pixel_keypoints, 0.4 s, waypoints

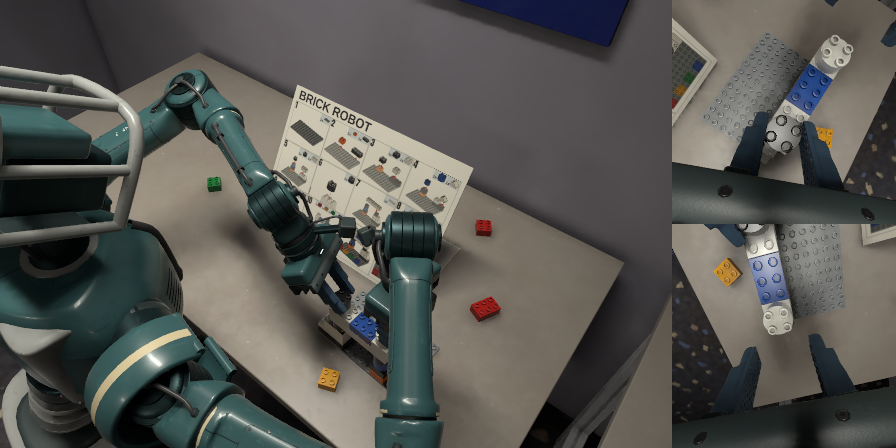R 93 155 762, 2 67 74, 69 -55 48, 46. L 11 123 841, 49 71 50, -36 69 -63, 30. Base. Camera 856, -2 -67 -74

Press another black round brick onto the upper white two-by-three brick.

R567582500546672499573631500 L469539510501627513510600505 B500500500
